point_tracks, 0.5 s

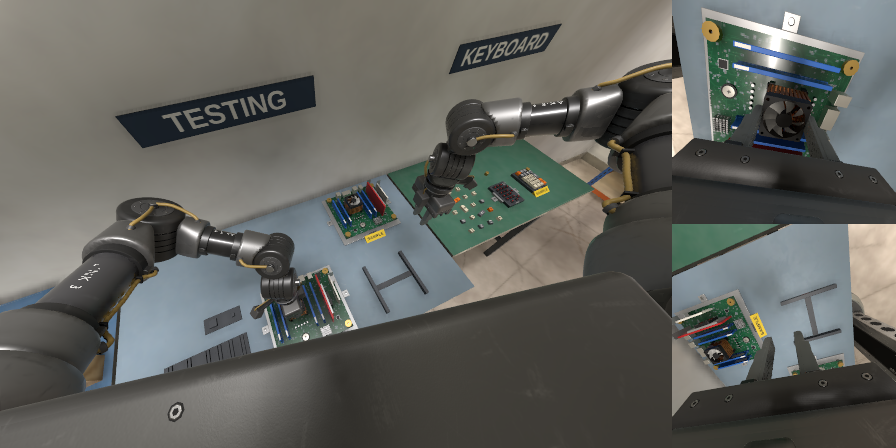R 252 -23 665, 0 55 84, 33 79 -52, 28. L -133 253 703, 0 55 84, -40 -77 50, 57. Base. Camera 813, 0 -55 -84
0: (434.9, 187.7, 0.565)
1: (415.6, 209.0, 0.678)
2: (424.1, 221.6, 0.653)
10: (285.7, 292.5, 0.602)
11: (289.0, 292.2, 0.722)
12: (296.6, 315.3, 0.684)
base: (0.000, 0.000, 0.000)

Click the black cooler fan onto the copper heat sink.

0: (434.5, 187.3, 0.566)
1: (415.3, 208.6, 0.679)
2: (423.8, 221.2, 0.654)
10: (285.3, 292.6, 0.603)
11: (288.1, 290.2, 0.727)
12: (297.1, 317.7, 0.681)
